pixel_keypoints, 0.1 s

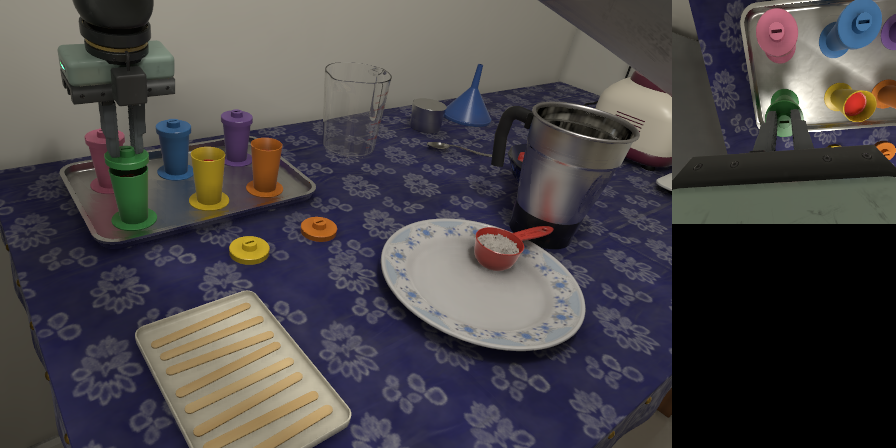R -262 -100 623, -20 74 64, 80 -24 54, 17. Base. Camera 400, 12 -83 -54

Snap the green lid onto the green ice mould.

R283256512282394518299390503
